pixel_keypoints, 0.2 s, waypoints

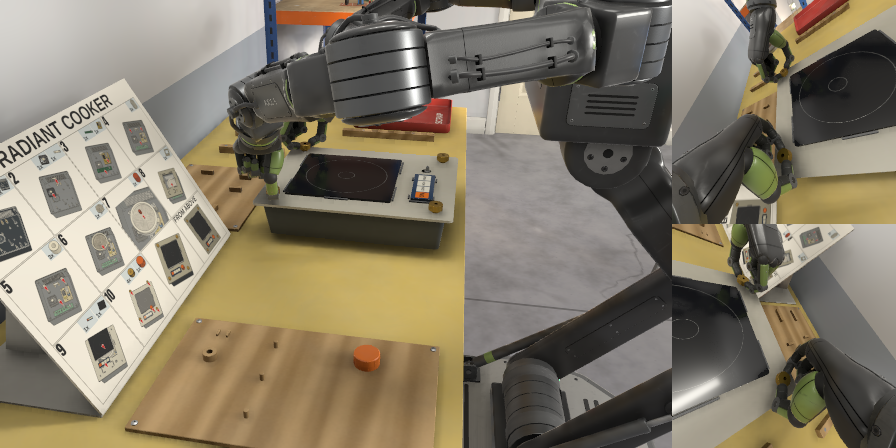R -63 -148 1200, 1 88 47, -88 23 -41, 7, tips 18 31 106, 18 62 108, 7 45 63, -10 42 56, -22 42 51. L -107 -49 1016, 0 88 47, 15 47 -87, 8, tips 19 -30 107, 18 -62 108, 6 -45 63, -10 -42 56, -22 -42 51. Base. Camera 506, 0 -88 -47

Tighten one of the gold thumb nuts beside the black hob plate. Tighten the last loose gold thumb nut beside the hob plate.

R466298501472387498463388505t500504498i501494497m500500500r499500501l500500500 L431352501434458504437451497t499496498i501507497m500500500r499500501l500500500 B500500500
